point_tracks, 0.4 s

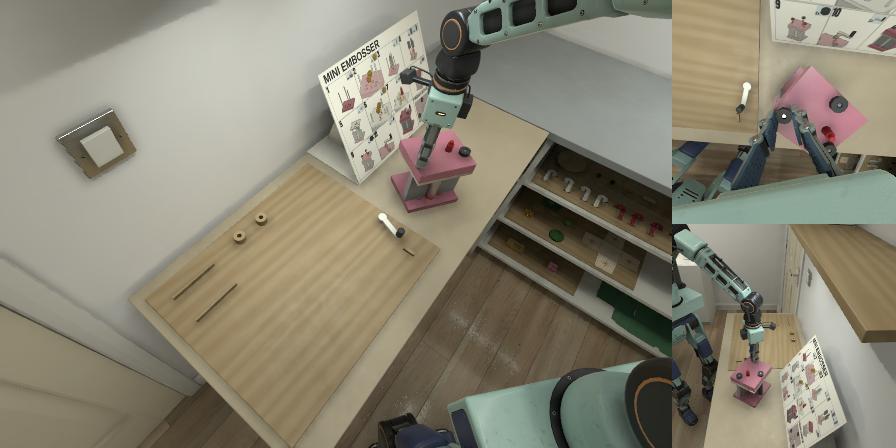R 199 -156 800, -5 55 83, 31 -79 53, 24. Base. Camera 743, 4 -56 -83
0: (438.4, 110.9, 0.700)
1: (421.3, 160.8, 0.788)
2: (424.7, 147.5, 0.812)
base: (0.000, 0.000, 0.000)

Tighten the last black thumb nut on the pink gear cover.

0: (438.2, 111.2, 0.700)
1: (419.0, 155.3, 0.797)
2: (426.7, 153.3, 0.802)
